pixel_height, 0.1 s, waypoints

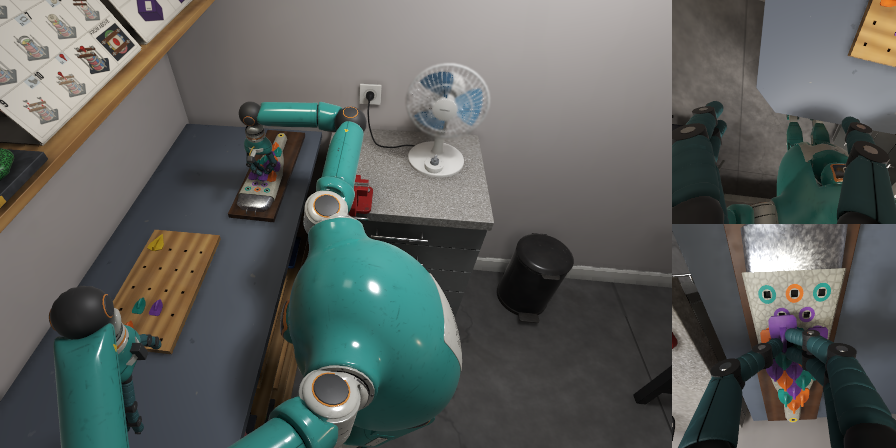R -264 899 1107, 0 99 10, -99 -1 14, 2, tips 0 -9 145, 12 9 147, -12 9 146. L -353 719 298, 0 100 0, -2 0 100, 126, tips 0 75 145, 12 -74 147, -12 -74 147. Base. Camera 1002, -1 73 69, 100 2 0

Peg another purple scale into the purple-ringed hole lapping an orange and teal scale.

R263170098501500500498t500505498i500495498m500497499 L143381283500500500500 B500500500
